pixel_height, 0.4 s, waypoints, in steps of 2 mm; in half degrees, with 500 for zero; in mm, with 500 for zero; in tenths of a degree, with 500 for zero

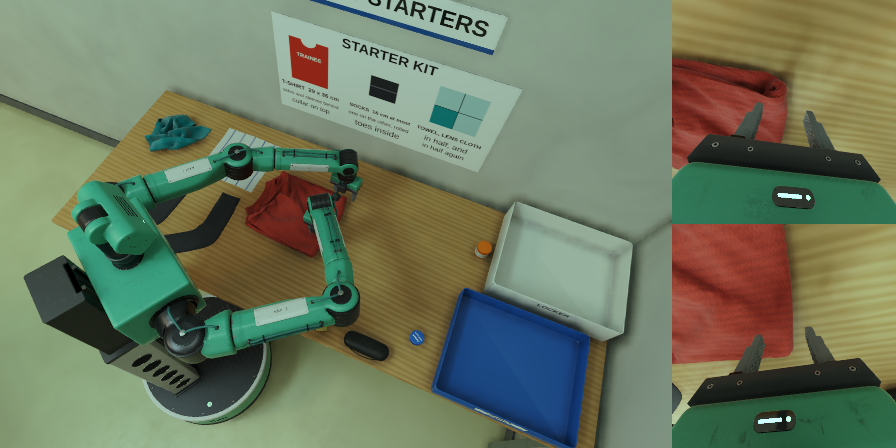R -21 1396 725, -1 100 2, 90 2 -44, 61. L 72 1396 894, 0 100 -1, 89 0 -46, 61. Base. Camera 2303, 2 88 48, 100 -3 0

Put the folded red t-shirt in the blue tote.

R317229454500500500500 L342191454 B500500491
